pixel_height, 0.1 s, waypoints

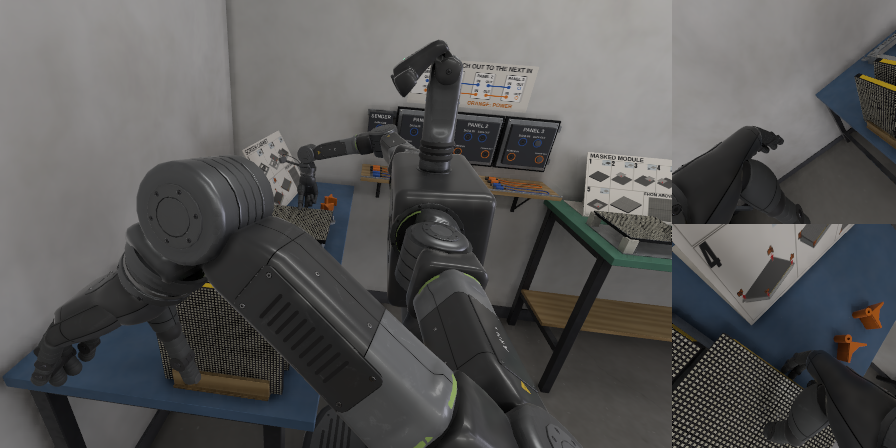R -96 582 1285, -6 75 -66, 8 67 74, 70, tips 15 6 125, 24 93 125, 6 89 126, -10 41 63, -21 39 58. L -183 301 259, 0 100 0, 99 0 -13, 96, tips 15 12 123, 21 -106 124, 4 -106 125, -13 -107 122, -28 -104 102. Base. Camera 651, 3 44 90, 100 -7 0

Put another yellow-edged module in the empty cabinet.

R301206078521500498513t500492500i500504501m500507500r500499502l500500501 L134362351500500500500 B500500500
